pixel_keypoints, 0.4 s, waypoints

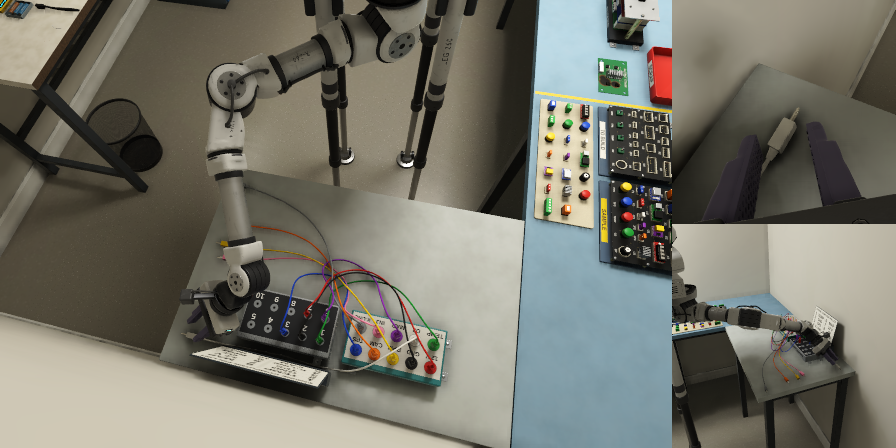R -313 234 912, -64 57 51, -43 -82 38, 34. Base. Camera 952, -5 -40 -92

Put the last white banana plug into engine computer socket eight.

R382628514359680514353647514
